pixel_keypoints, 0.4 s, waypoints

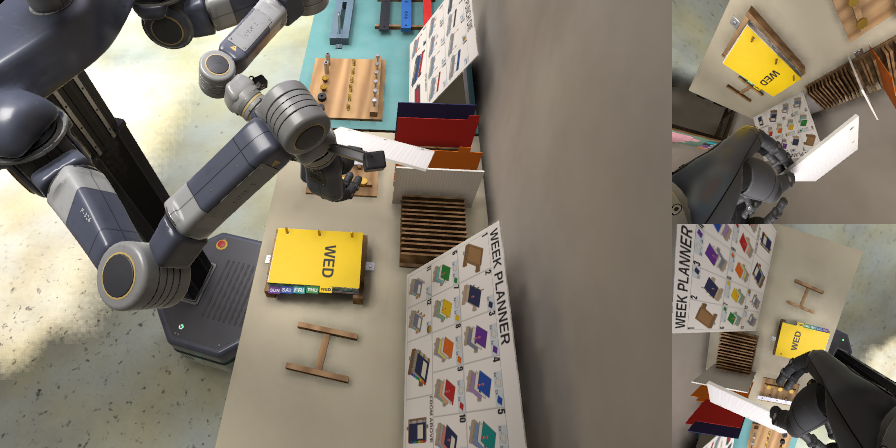R 34 -98 738, 46 -35 82, -23 84 49, 29, tips 15 25 124, 24 69 125, 7 69 125, -10 40 66, -22 39 59. L -24 -159 819, 96 14 -26, 0 -89 -46, 0, tips 16 -38 124, 24 -53 126, 6 -52 124, -10 -43 56, -22 -42 51. Base. Camera 956, -5 -55 -84

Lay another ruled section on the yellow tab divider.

R506433526532387532527419525t500504500i500496500m500495500r500500498l500500499 L430367500486366499487385502t495474488i497512495m499510495r500500500l501501501 B500501500
